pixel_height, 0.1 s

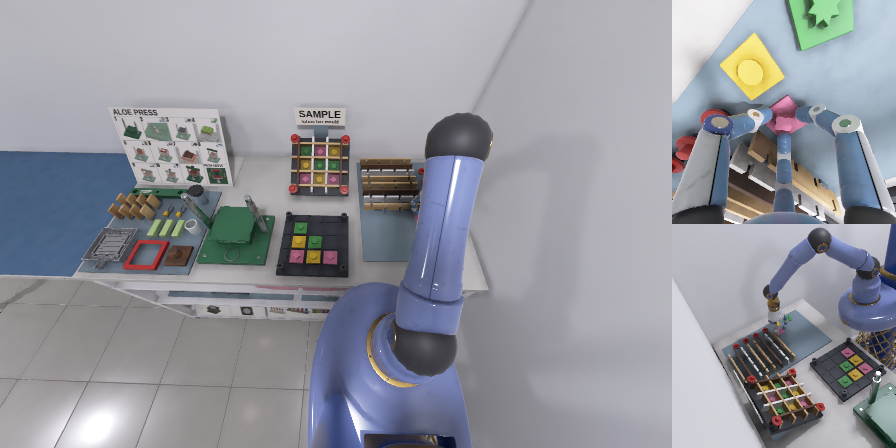R 336 705 498, 1 100 0, -94 1 -34, 33, tips 0 -24 147, 21 12 146, -21 12 147. Base. Head 1 57. Camera 735, 0 84 54, 100 0 0

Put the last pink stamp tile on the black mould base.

R422214029500500500493t500505500i496498500m505497500 B500500500
